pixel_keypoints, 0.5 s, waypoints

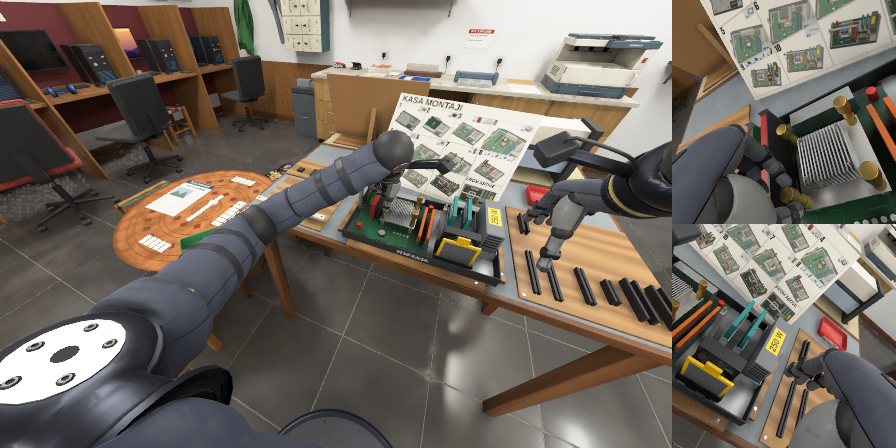R 332 23 368, 0 73 68, 44 -61 66, 96, tips 15 -12 123, 21 106 124, 4 106 125, -13 107 122, -28 104 102. L 134 -53 604, 0 74 68, -17 67 -72, 7, tips 16 -32 124, 15 -62 125, 7 -45 69, -10 -40 63, -22 -40 56. Base. Camera 1262, 0 -73 -68

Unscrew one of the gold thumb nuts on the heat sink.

R757422500t500500500 L556409501548473505548466496t488492500i512507500m500500499r500500500l500500499 B500500500
